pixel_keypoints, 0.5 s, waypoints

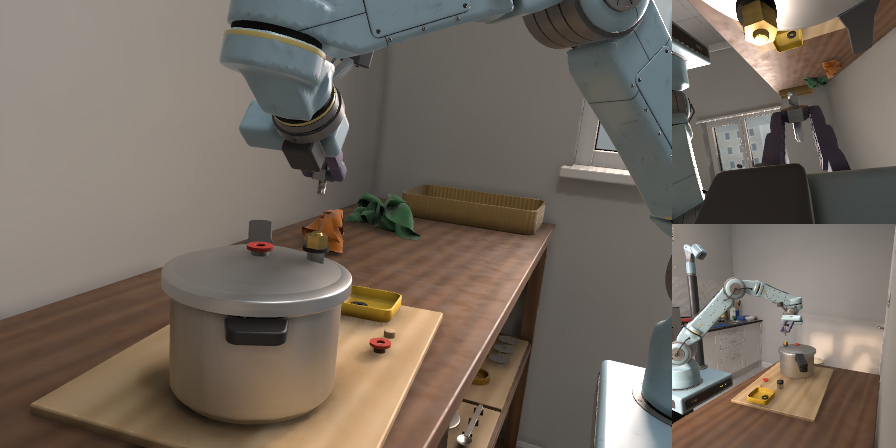R -3 -60 659, 24 48 84, -92 -16 35, 25. Camera 335, 8 -97 -21

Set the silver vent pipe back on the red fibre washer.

R394358376453447415435443401
